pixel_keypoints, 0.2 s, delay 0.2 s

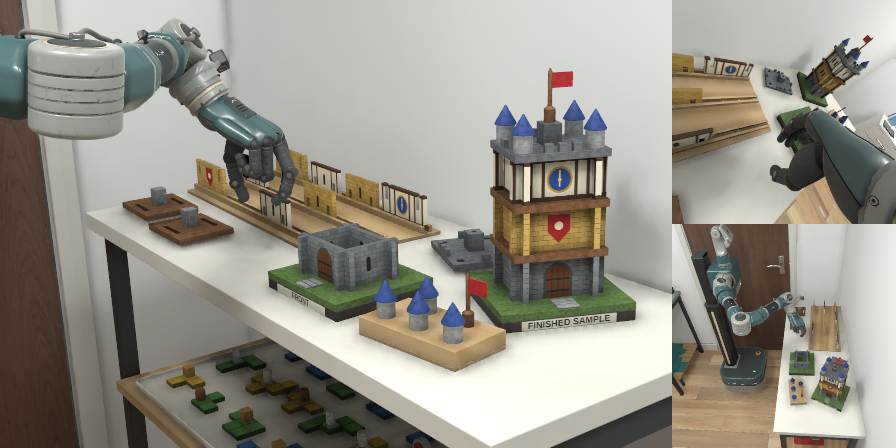R -102 -42 1368, 7 96 29, 94 4 -34, 36, tips 15 21 124, 24 72 126, 6 73 125, -10 40 66, -22 39 60. Base. Camera 438, -4 -96 -28

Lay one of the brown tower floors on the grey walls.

R394323529383449523420447535t500499500i500500500m500499500r500500500l500500500 B500500500
